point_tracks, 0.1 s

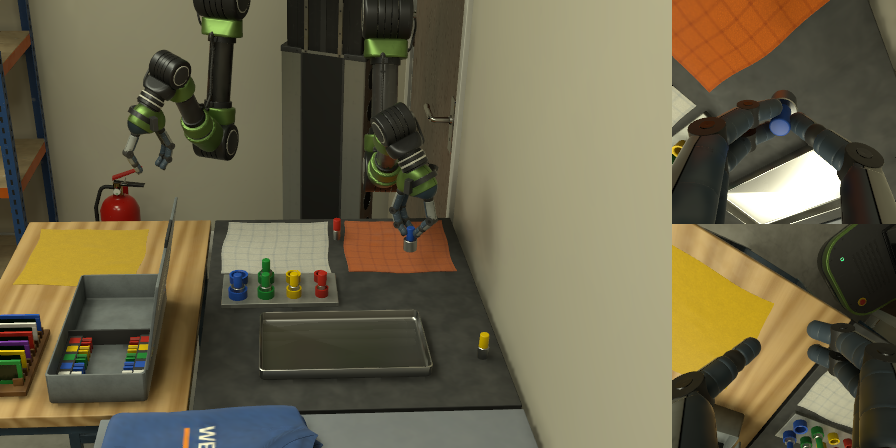R -445 -142 2147, -2 89 46, 78 -27 56, 40, tips 0 -29 145, 12 28 146, -12 28 146. L 165 11 1937, -5 87 49, 80 33 -50, 7, tips 0 12 145, 12 -10 146, -12 -13 146. Base. Camera 1868, 2 -89 -46
0: (145.1, 116.7, 2.091)
1: (137.7, 166.9, 2.130)
2: (160.1, 160.9, 2.163)
3: (0.000, -0.029, 0.145)
4: (0.012, 0.028, 0.146)
5: (-0.012, 0.028, 0.146)
10: (416.6, 178.5, 1.878)
11: (416.6, 230.3, 1.930)
12: (406.1, 226.2, 1.943)
13: (0.000, 0.012, 0.145)
14: (0.012, -0.010, 0.146)
15: (-0.012, -0.013, 0.146)
base: (0.000, 0.000, 0.000)

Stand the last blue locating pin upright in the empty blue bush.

0: (145.1, 116.7, 2.091)
1: (137.7, 166.8, 2.130)
2: (160.1, 160.9, 2.163)
3: (0.000, -0.029, 0.146)
10: (383.3, 178.4, 1.874)
11: (382.3, 229.8, 1.928)
12: (374.9, 226.4, 1.939)
13: (0.000, 0.001, 0.140)
14: (0.012, -0.001, 0.142)
15: (-0.012, -0.001, 0.141)
